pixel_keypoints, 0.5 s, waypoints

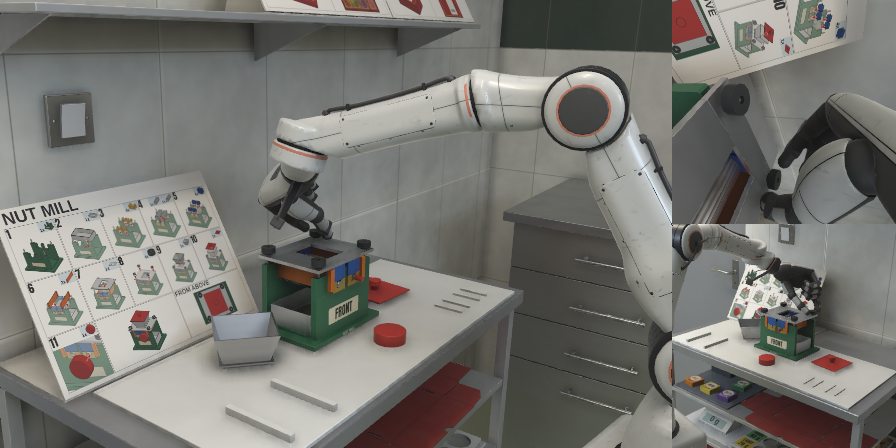R -43 7 1305, 47 53 71, -75 -19 63, 20, tips 23 37 177, 22 96 178, 9 61 105, -14 57 94, -30 56 85. Base. Camera 530, 2 -96 -27

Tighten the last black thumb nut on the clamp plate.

R459455487485506505469503494t498501500i499500500m500500500r500500500l500500500 B500500500
